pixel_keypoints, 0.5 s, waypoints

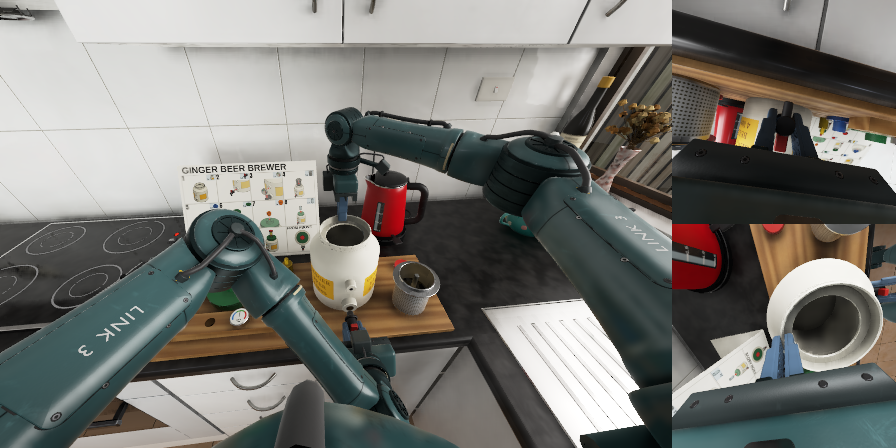R 15 -24 560, -1 78 62, 11 62 -78, 5. L 37 232 498, -10 -12 99, -99 7 -9, 21. Base. Camera 535, 0 -80 -61

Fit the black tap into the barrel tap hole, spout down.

R505432530504492519505498530 L525696542509642534520640531 B500500500
